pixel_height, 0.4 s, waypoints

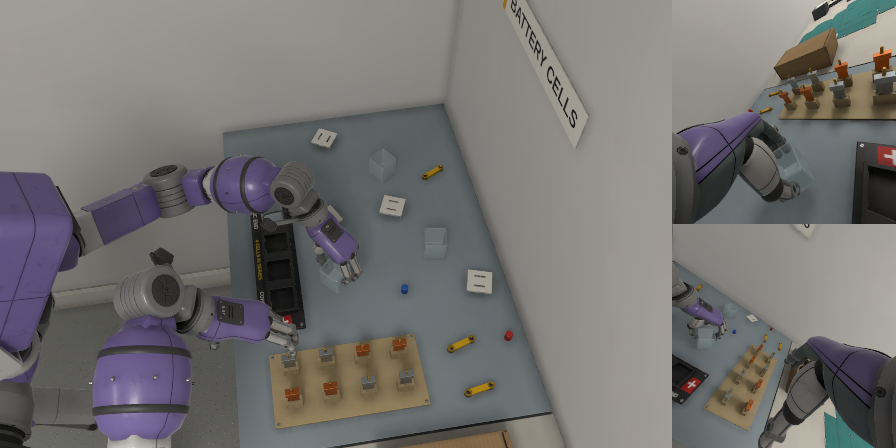R -164 889 413, 0 100 0, 99 0 10, 96, tips 15 -12 123, 21 106 124, 4 106 125, -13 107 122. L -42 1107 666, 0 100 0, -80 0 60, 43, tips 15 -17 124, 24 -74 126, 7 -75 125, -10 -40 60. Base. Camera 1179, -3 82 58, 100 4 0

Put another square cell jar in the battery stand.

R252339290 L317252099500477500485t501482496i499510499m500510498r500499497 B500500500
